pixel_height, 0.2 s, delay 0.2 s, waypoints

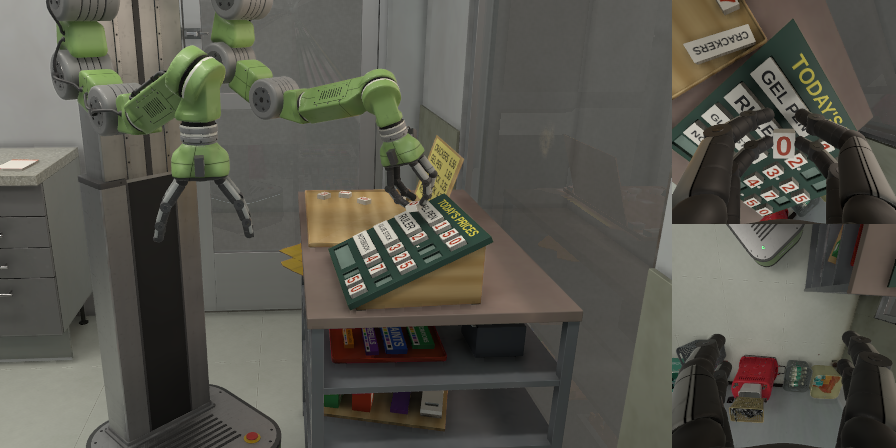R -219 355 1021, 0 100 0, 99 0 16, 126, tips 18 -74 147, 18 74 147, -18 74 147, -18 -74 147. L 184 400 1374, 36 93 5, 81 -29 -51, 22, tips 18 20 147, 18 -19 146, -18 -19 147, -18 20 147. Base. Camera 565, 0 32 95, 100 -1 0

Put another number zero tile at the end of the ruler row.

R204228210500499500500r500500500 L424213161528557488500t500501500i500500500m500504499r500494499 B500499500
